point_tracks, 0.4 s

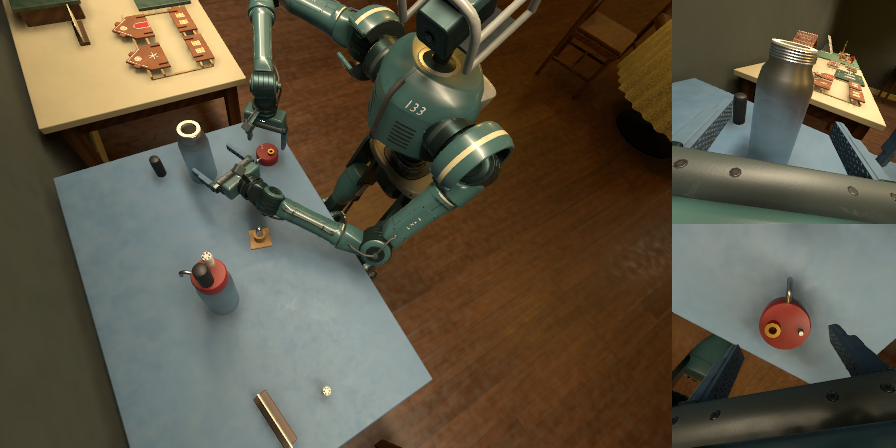R -215 -260 1032, -15 46 88, -96 -27 -2, 96. L -335 -175 913, -79 -56 25, 60 -66 45, 110. Base. Camera 1768, 15 -45 -88
0: (264.3, 110.3, 0.926)
1: (283.9, 144.6, 1.033)
2: (247.7, 134.3, 1.030)
10: (244.8, 182.3, 0.883)
11: (230.8, 146.3, 0.943)
12: (194.4, 173.2, 0.884)
base: (0.000, 0.000, 0.000)

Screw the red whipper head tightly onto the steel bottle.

0: (264.5, 120.2, 0.961)
1: (283.4, 152.4, 1.068)
2: (248.4, 142.4, 1.066)
10: (230.8, 173.3, 0.899)
11: (216.7, 139.3, 0.957)
12: (182.6, 163.4, 0.902)
